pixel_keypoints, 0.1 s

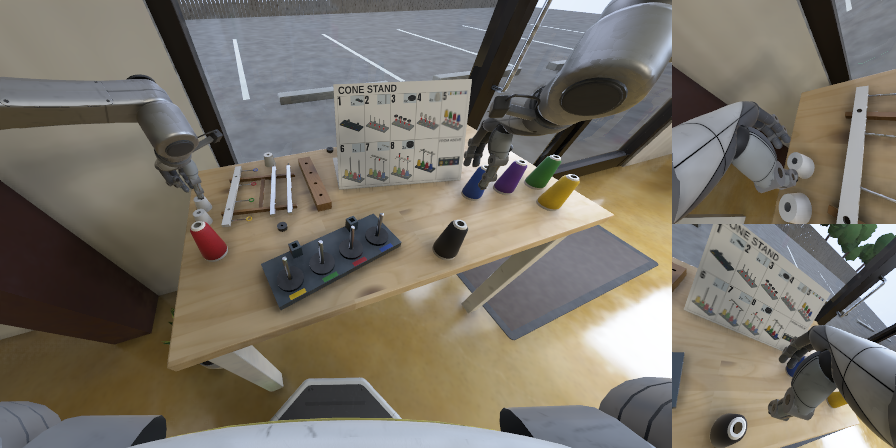R 294 -111 466, 1 67 75, 16 -74 66, 60, tips 12 12 134, 26 89 136, 7 89 135, -11 43 71. L -399 -96 629, -1 66 75, 82 43 -37, 42, tips 14 -21 134, 25 -80 135, 7 -80 135, -11 -43 71. Base. Camera 476, 0 -67 -74

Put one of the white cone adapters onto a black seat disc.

R672329500645438495635402504t500501500i500500500m500500500r500500500 L335392504366456501352442506t500500500i500500500m500500500r500500500 B500500500
